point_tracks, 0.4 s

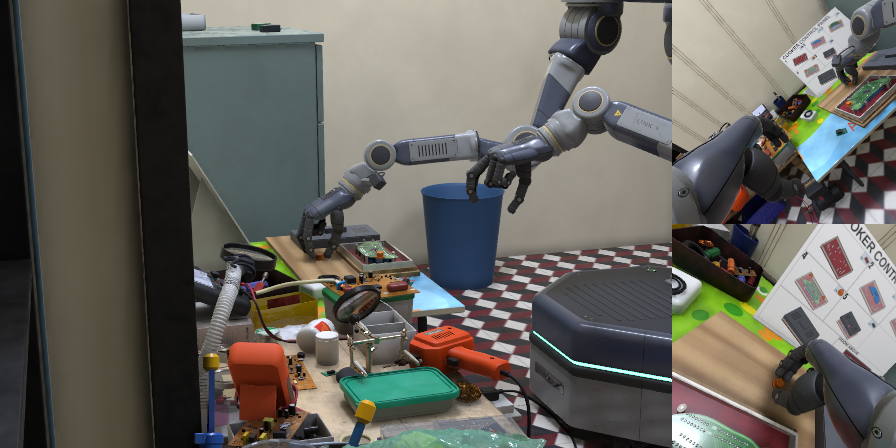R -33 58 2205, -9 98 20, -97 -3 -24, 17, tips 15 31 124, 24 63 125, 6 63 125, -10 40 66, -21 39 59. L 285 -43 1910, -29 93 21, 96 28 9, 57, tips 15 -10 124, 23 -83 125, 6 -83 125, -10 -41 66, -21 -39 59. Base. Camera 903, -2 -97 -23
0: (323.8, 194.3, 2.181)
1: (327.6, 251.0, 2.210)
2: (310.4, 250.5, 2.201)
3: (0.015, 0.031, 0.124)
4: (0.024, 0.063, 0.125)
5: (0.006, 0.063, 0.125)
6: (-0.010, 0.040, 0.066)
7: (-0.021, 0.039, 0.059)
10: (514.4, 136.4, 1.884)
11: (512.7, 205.5, 1.913)
12: (472.3, 193.4, 1.907)
13: (0.015, -0.010, 0.124)
14: (0.023, -0.083, 0.125)
15: (0.006, -0.083, 0.125)
16: (-0.010, -0.041, 0.066)
17: (-0.021, -0.039, 0.059)
base: (0.000, 0.000, 0.000)

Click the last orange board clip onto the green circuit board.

0: (324.0, 195.0, 2.181)
1: (323.8, 251.5, 2.208)
2: (314.5, 251.3, 2.203)
3: (0.015, 0.039, 0.125)
4: (0.024, 0.053, 0.126)
5: (0.006, 0.054, 0.125)
13: (0.015, -0.011, 0.124)
14: (0.023, -0.082, 0.125)
16: (-0.010, -0.041, 0.065)
